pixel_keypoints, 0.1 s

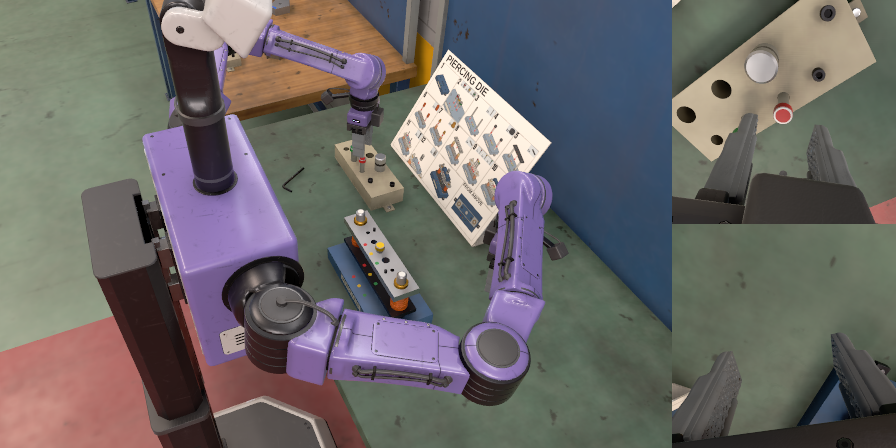R 321 98 1195, 1 70 71, -53 61 -59, 72. L 66 -193 1518, 0 70 71, -37 66 -65, 42. Base. Camera 1077, -1 -70 -71

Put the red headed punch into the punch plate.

R675510500 L527325503 B500500500
